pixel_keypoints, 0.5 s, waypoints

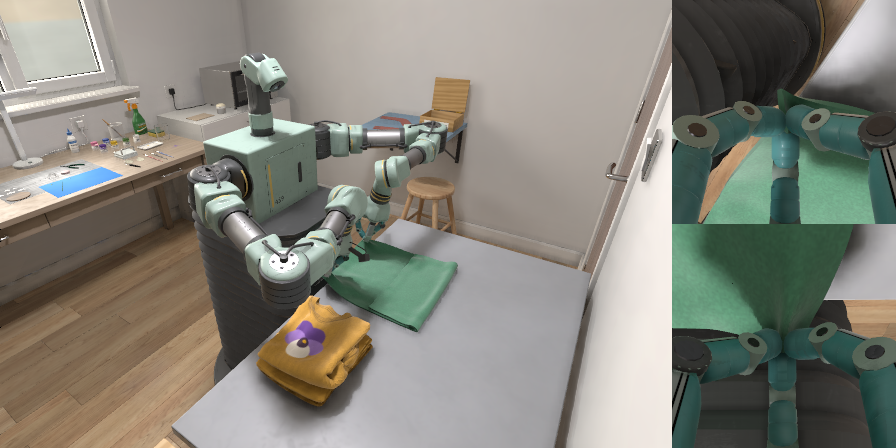R -25 125 1095, -22 74 63, -89 11 -44, 1, tips 0 -9 143, 8 4 142, -7 3 142. L 92 37 1240, -22 74 63, 89 -11 44, 1, tips 0 10 143, 6 -4 142, -8 -3 142. Base. Camera 1483, -2 -87 -50

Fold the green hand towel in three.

R501517495495562498486565494t500517490i478488484m522489483 L540470495533513498525515494t500484490i480512484m522512484 B500500500
